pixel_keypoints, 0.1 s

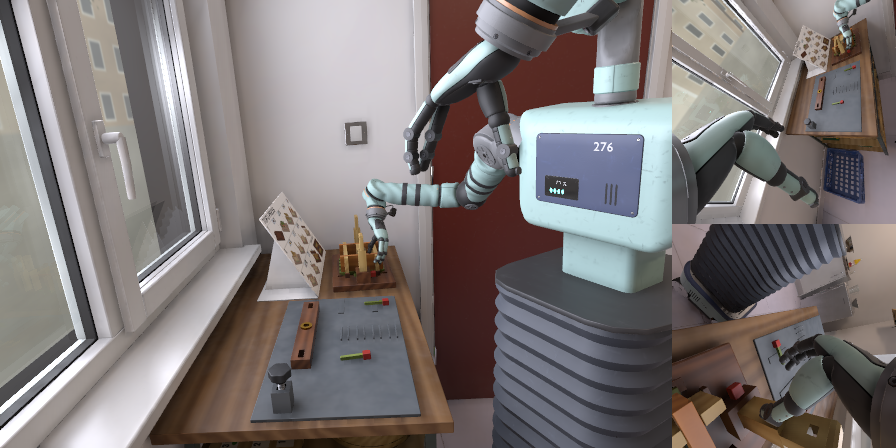R 121 99 1278, -25 92 29, 25 35 -90, 57, tips 8 2 103, 18 72 105, 4 70 105. L 128 -60 417, 8 96 27, 71 13 -69, 81, tips 13 10 103, 18 -89 104, 3 -90 105. Base. Camera 557, -8 -96 -27

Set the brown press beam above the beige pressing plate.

R542481471531529475534543479t504503501i500500500m500503501 L624219499674412500582408500 B500500500
